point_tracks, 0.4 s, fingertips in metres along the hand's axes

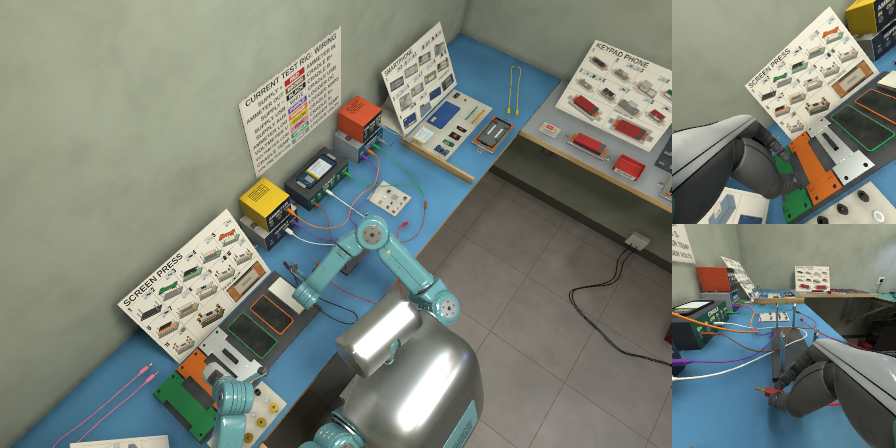R -53 149 1600, -27 -8 96, 90 -37 22, 0, tips 15 34 124, 16 55 126, 6 44 64. L -293 419 1215, 2 51 86, 81 49 -31, 11, tips 15 -28 124, 15 -65 126, 6 -43 74. Base. Camera 1474, -1 -53 -85
0: (328.5, 271.9, 1.484)
1: (317.1, 266.9, 1.597)
2: (322.3, 264.7, 1.602)
3 thumb: (0.015, 0.034, 0.124)
4 index: (0.016, 0.055, 0.126)
5 middle: (0.006, 0.044, 0.064)
10: (212.7, 370.7, 1.112)
11: (228.5, 384.7, 1.210)
12: (219.9, 377.7, 1.220)
13 thumb: (0.015, -0.028, 0.124)
14 index: (0.015, -0.065, 0.126)
15 middle: (0.006, -0.043, 0.074)
base: (0.000, 0.000, 0.000)

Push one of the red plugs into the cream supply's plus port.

0: (315.7, 255.8, 1.497)
1: (300.5, 255.4, 1.602)
2: (305.0, 252.1, 1.609)
3 thumb: (0.016, 0.048, 0.120)
4 index: (0.018, 0.043, 0.122)
5 middle: (0.006, 0.045, 0.063)
10: (212.6, 370.7, 1.112)
11: (228.4, 384.6, 1.210)
12: (219.8, 377.6, 1.220)
13 thumb: (0.016, -0.028, 0.124)
14 index: (0.015, -0.066, 0.125)
15 middle: (0.006, -0.044, 0.074)
